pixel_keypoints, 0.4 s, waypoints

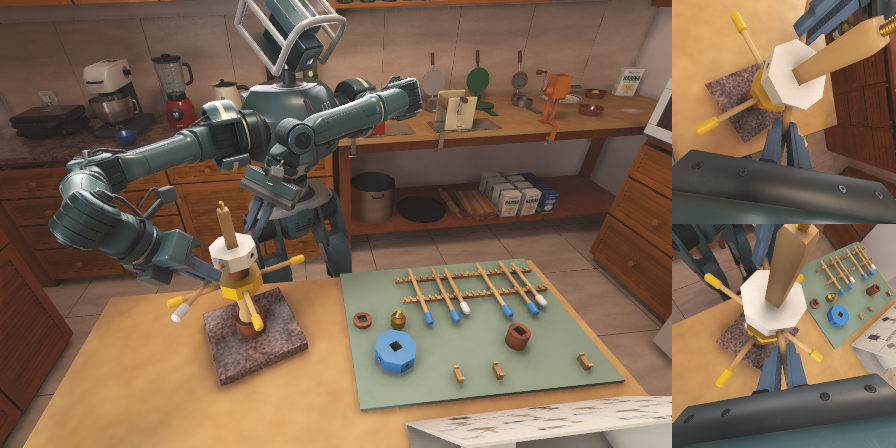R -218 89 602, 48 45 75, 87 -17 -46, 9. L -171 13 716, -44 88 17, -89 -45 4, 9. Base. Camera 655, -3 -83 -56

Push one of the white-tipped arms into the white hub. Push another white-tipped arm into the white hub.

R313535499366578503382575495 L441429501408501501426514500 B500500500
